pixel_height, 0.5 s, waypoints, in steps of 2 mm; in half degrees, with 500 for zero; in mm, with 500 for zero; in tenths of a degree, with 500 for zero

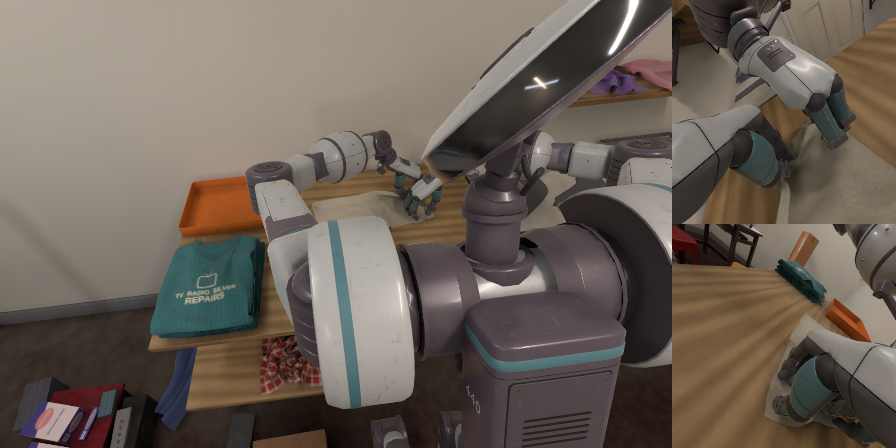R 250 859 895, -1 100 1, -96 -1 -28, 28, tips 21 33 153, 30 82 154, 6 80 155. L 209 852 990, 1 100 0, -99 1 -11, 0, tips 22 -49 153, 30 -66 155, 7 -61 153. Base. Camera 1660, -5 71 71, 100 6 0

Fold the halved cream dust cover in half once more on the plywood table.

R419213399500500500484t501509500i500492500m500489500 L405194404t504464482i498527487m500509494 B500500500
